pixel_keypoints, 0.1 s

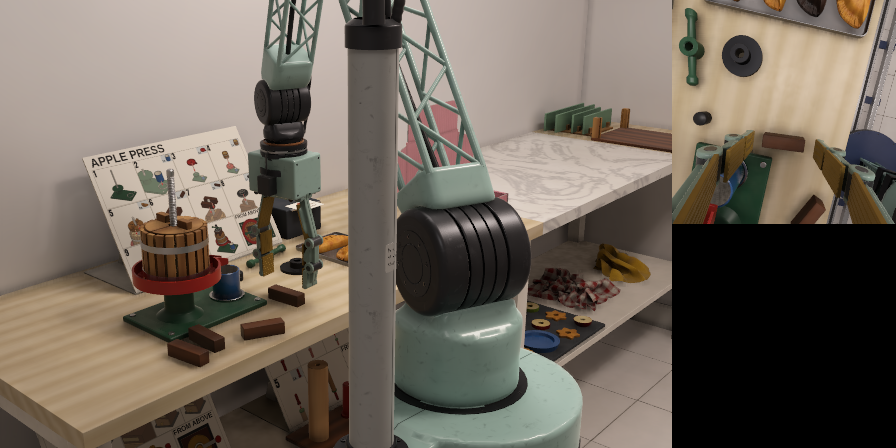R -96 92 1709, 1 95 31, 79 19 -59, 100. Base. Camera 683, -1 -95 -31

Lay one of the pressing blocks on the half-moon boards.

R449486500429562500474581500
